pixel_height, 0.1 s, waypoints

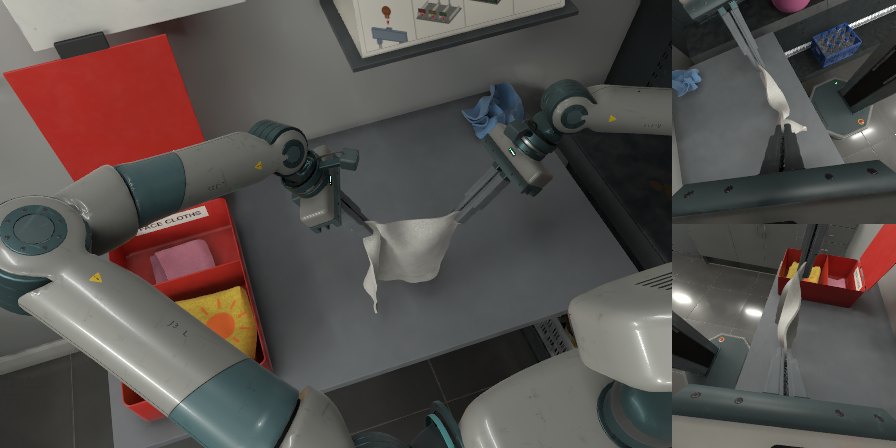R 183 865 581, -59 76 -26, -37 3 93, 3. L 3 825 532, 47 88 3, 2 3 -100, 3. Base. Camera 1126, -5 83 55, 100 6 0

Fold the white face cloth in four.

R467208273506505489498 L365233289499481497497 B500500500
